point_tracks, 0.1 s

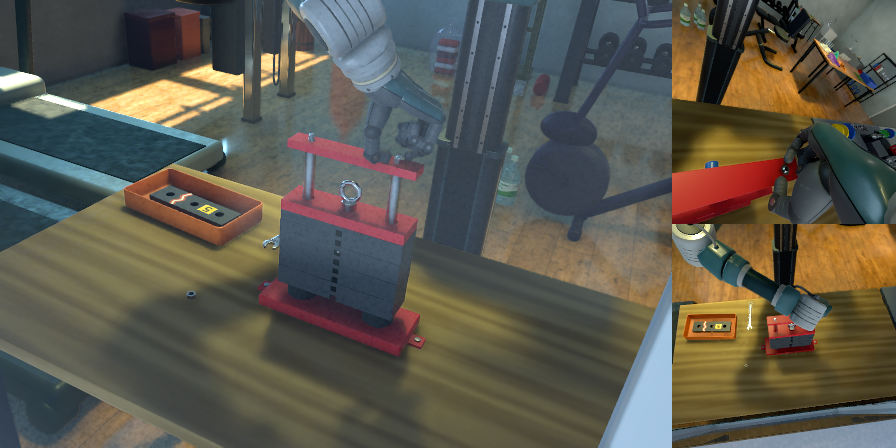R 81 -78 796, -7 87 49, 90 -16 41, 11, tips 18 29 106, 18 65 108, 7 44 64, -10 42 57, -22 41 52. Base. Camera 1395, 7 -87 -49
0: (408.4, 72.8, 0.738)
1: (386.4, 164.8, 0.790)
2: (406.3, 162.0, 0.803)
3: (0.018, 0.029, 0.106)
4: (0.018, 0.065, 0.108)
5: (0.007, 0.044, 0.064)
6: (-0.010, 0.042, 0.057)
7: (-0.022, 0.041, 0.052)
base: (0.000, 0.000, 0.000)

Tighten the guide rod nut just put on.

0: (409.2, 72.4, 0.738)
1: (391.1, 166.5, 0.786)
2: (402.9, 159.3, 0.809)
3: (0.018, 0.028, 0.106)
4: (0.017, 0.067, 0.108)
5: (0.006, 0.043, 0.071)
6: (-0.010, 0.040, 0.061)
7: (-0.022, 0.040, 0.056)
